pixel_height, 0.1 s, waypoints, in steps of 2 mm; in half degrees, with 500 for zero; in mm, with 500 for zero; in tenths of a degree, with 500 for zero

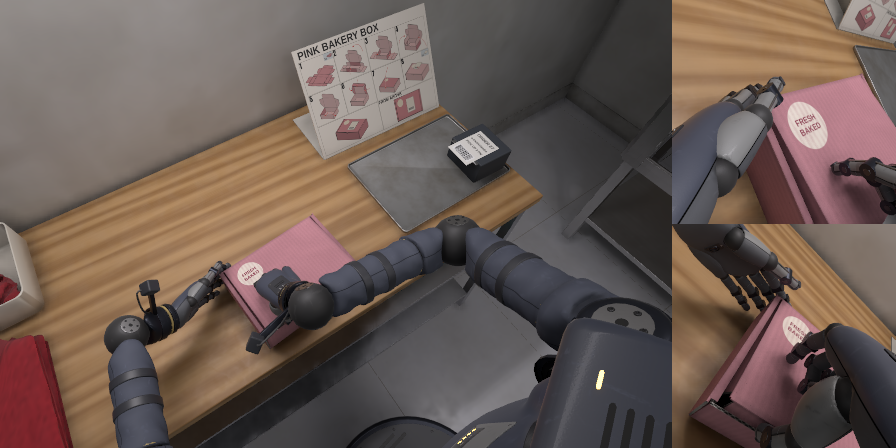R -127 824 323, -3 100 3, -66 -4 75, 44, tips 16 10 124, 14 95 125, 6 44 74, -10 40 66, -21 39 59. L -213 843 348, 93 36 7, 22 -40 -89, 29, tips 55 -104 74, 26 -142 99, 4 -153 102, -18 -144 98, -40 -123 85. Base. Camera 1728, 0 84 54, 100 0 0

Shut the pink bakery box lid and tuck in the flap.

R276308447488500489479t500511499i502482501m500500496r500500496l500500497 L236297443500499500501t501500501i499499499m500500501r500499499l500500500
